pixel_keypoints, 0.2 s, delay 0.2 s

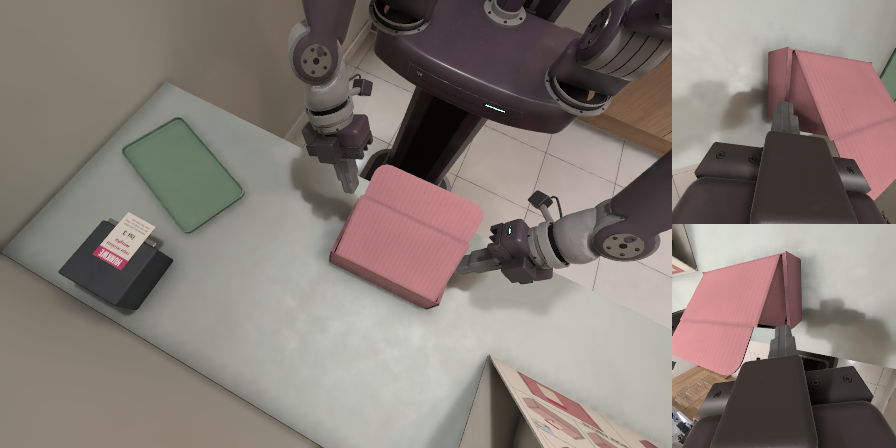R 26 -72 571, 24 67 70, -88 -15 45, 0. L 230 72 575, -58 30 76, -71 -64 -29, 0. Base. Camera 1488, 7 -36 -93

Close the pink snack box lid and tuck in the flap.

R526296317544404363529400367 L688555503615569500624582503
